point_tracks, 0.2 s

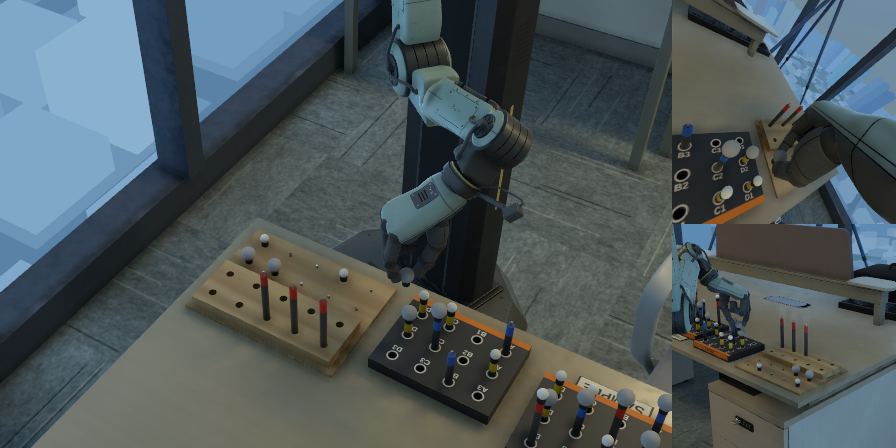R 112 74 1494, -8 74 67, -96 12 -24, 7, tips 19 38 149, 21 74 151, 8 54 76, -13 51 68. Camera 1204, 0 -73 -68
0: (416.3, 213.3, 1.413)
1: (414.2, 269.0, 1.497)
2: (398.1, 271.3, 1.490)
3: (0.019, 0.038, 0.149)
4: (0.021, 0.074, 0.151)
5: (0.008, 0.054, 0.076)
6: (-0.013, 0.051, 0.068)

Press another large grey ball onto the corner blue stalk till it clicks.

0: (447.0, 216.9, 1.389)
1: (441.7, 273.6, 1.472)
2: (430.0, 276.1, 1.466)
3: (0.020, 0.049, 0.146)
4: (0.022, 0.063, 0.148)
6: (-0.013, 0.050, 0.069)
